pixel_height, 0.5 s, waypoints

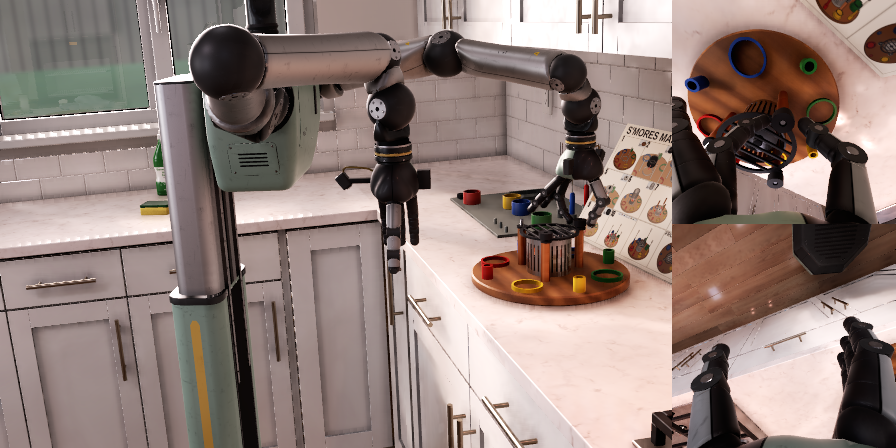R 76 381 1256, 0 100 0, 15 0 99, 126, tips 0 -75 145, 23 74 147, 0 74 147, -23 74 147. L 476 444 1606, 0 100 1, 68 0 -74, 32, tips 0 26 145, 23 -102 129, 0 -24 147, -23 -103 129. Base. Camera 573, -2 26 97, 100 7 0

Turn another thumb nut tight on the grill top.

R397248192t500500500i500500500m500500500r500500500 L579217129500474500498t500498500i500499500m500503500r500500500 B500500500
